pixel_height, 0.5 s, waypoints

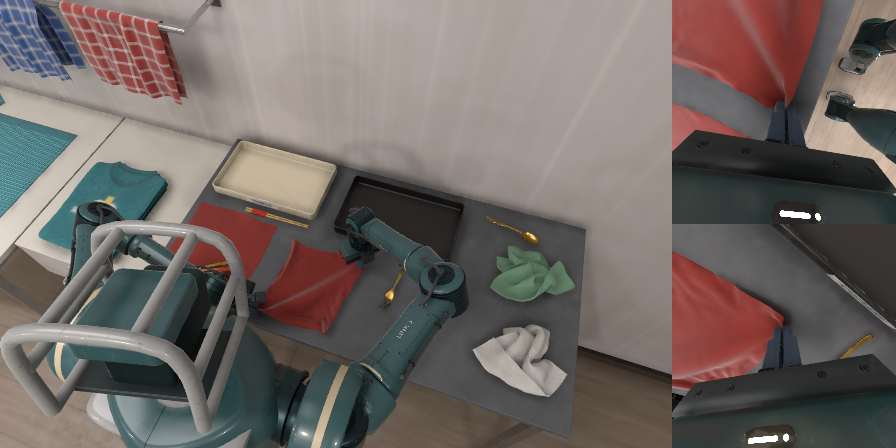R 42 1097 599, 1 100 1, 90 -1 43, 2. L -247 1104 471, 28 94 18, -29 26 -92, 2. Base. Camera 1122, -2 83 56, 100 3 0

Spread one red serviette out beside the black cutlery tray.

R363262025500500500498 L253307017500500500498 B500500500
